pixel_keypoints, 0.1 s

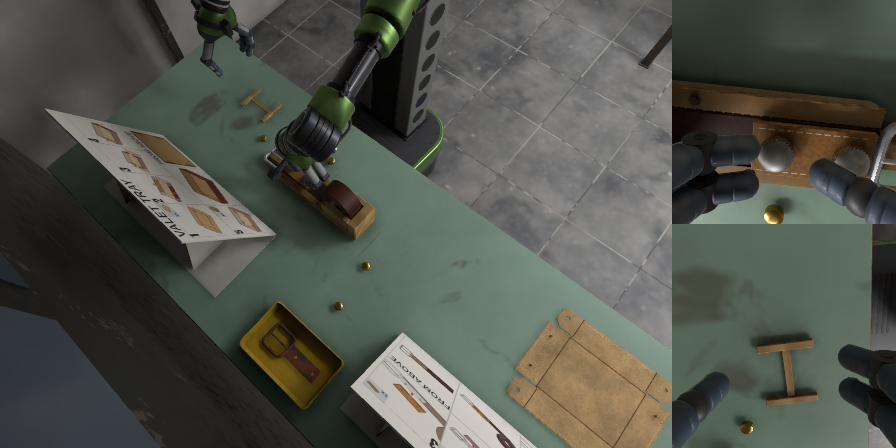R -249 -394 1020, 7 37 93, 69 -69 22, 69, tips 0 -43 145, 12 42 146, -12 42 146. L -72 -111 982, 9 39 92, -75 -58 32, 27, tips 0 23 129, 12 -22 131, -12 -21 131. Base. Camera 903, -6 -38 -92

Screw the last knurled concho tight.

R379193500381272499410236501t500500500i500500500m500500500 L461388505459429500481430510t500500500i500500500m500500500 B500500500
